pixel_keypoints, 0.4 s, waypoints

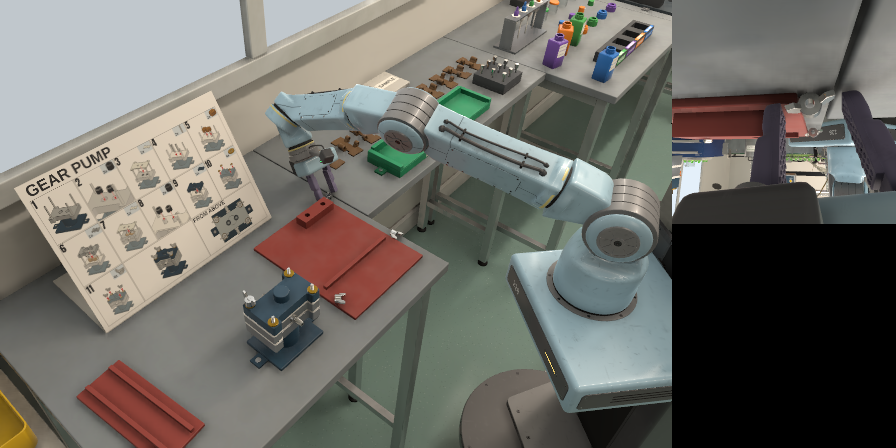R -36 -68 1341, 36 90 22, 64 -42 64, 38. Base. Camera 884, 0 -73 -68

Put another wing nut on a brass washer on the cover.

R464382501481457510487453492 B500500500
